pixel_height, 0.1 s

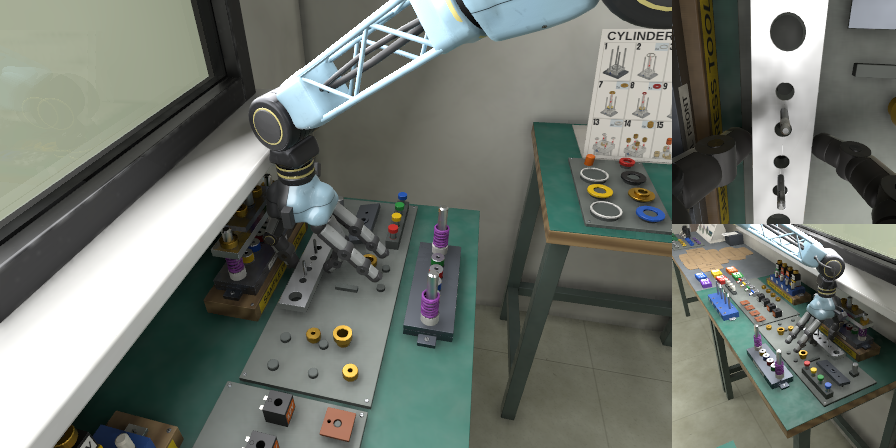R -82 531 604, 3 100 -1, 96 -3 -28, 46, tips 0 -37 176, 30 124 157, 0 32 178, -30 124 157. Camera 561, -4 60 80, 100 7 0

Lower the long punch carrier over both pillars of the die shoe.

R310259030500500500481t500522493i500493506m500470488r500493506
